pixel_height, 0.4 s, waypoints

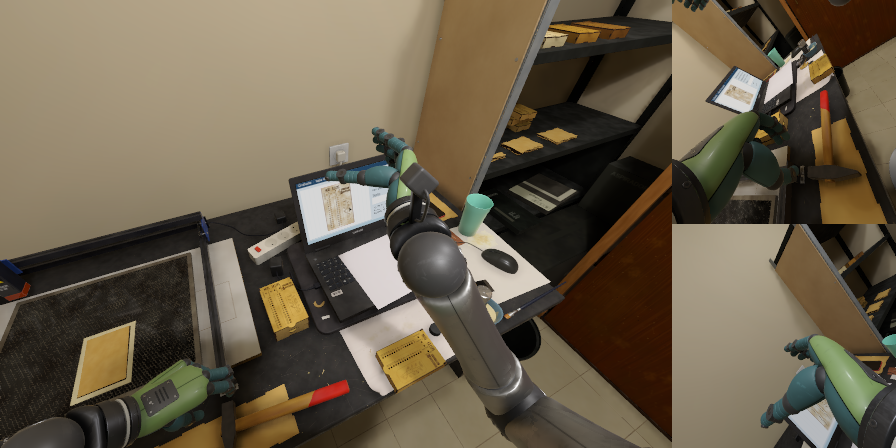R 34 227 407, -71 9 69, 66 -24 71, 96, tips 15 -12 123, 21 106 124, 4 106 125, -13 107 122, -28 104 102. L -217 562 145, 10 97 20, -72 21 -66, 42, tips 15 -18 125, 24 -75 125, 7 -76 125, -10 -40 66, -22 -39 60. Camera 697, 0 68 73, 100 0 0

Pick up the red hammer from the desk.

R356154469 L221419085503523507500t500500500i500500500m500500500r500500500l501500500
